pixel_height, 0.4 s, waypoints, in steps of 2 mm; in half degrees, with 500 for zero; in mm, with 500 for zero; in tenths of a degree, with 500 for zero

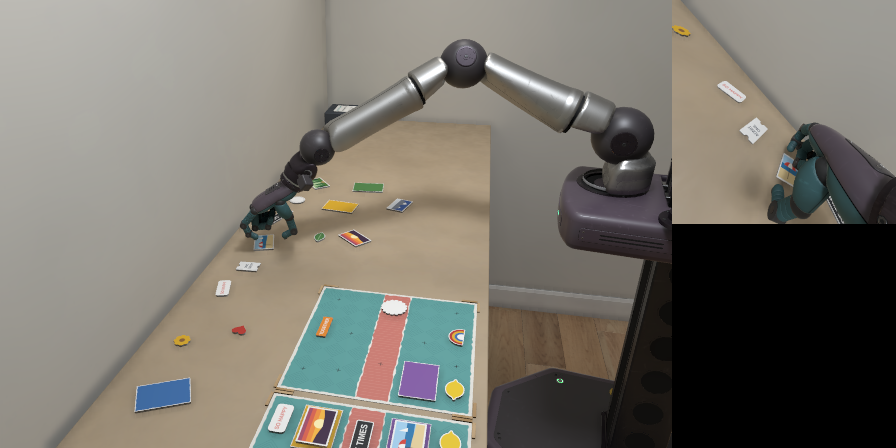R -158 625 1184, 0 100 0, -100 0 -5, 33, tips 15 14 110, 15 80 110, 6 43 74, -10 40 66, -21 39 60. Base. Camera 1439, -1 45 90, 100 2 0

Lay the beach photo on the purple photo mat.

R262237398500498501500t500500500i500500500m500500500r500500500l500500500 B500500500
